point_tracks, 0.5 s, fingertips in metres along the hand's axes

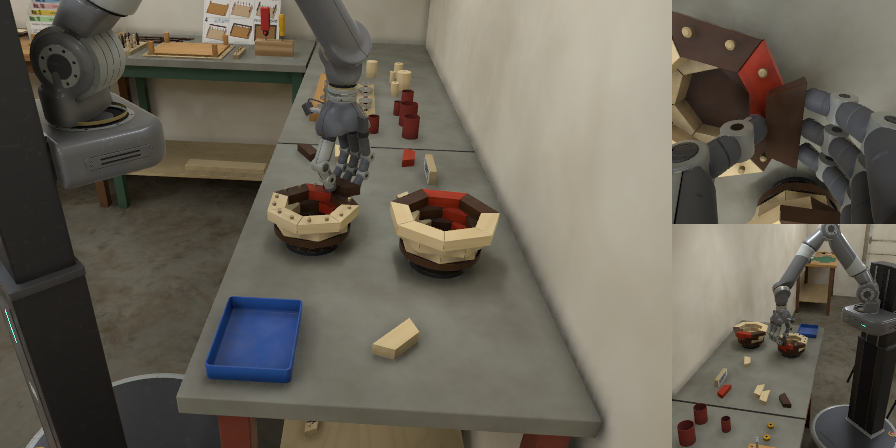R 6 -98 1162, -4 88 48, 66 -34 67, 29, tips 0 -28 175, 30 25 178, 0 25 178, -30 25 178. Base. Camera 610, 3 -87 -49
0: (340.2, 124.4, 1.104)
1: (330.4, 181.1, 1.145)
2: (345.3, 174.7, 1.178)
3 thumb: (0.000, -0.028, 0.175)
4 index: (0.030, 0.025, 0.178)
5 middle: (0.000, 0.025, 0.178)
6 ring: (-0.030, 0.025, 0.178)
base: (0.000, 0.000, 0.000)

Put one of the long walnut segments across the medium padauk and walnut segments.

0: (340.4, 111.7, 1.113)
1: (328.6, 170.5, 1.143)
2: (347.5, 160.5, 1.197)
3 thumb: (0.000, -0.040, 0.175)
4 index: (0.030, 0.038, 0.178)
5 middle: (0.000, 0.038, 0.178)
6 ring: (-0.030, 0.038, 0.178)
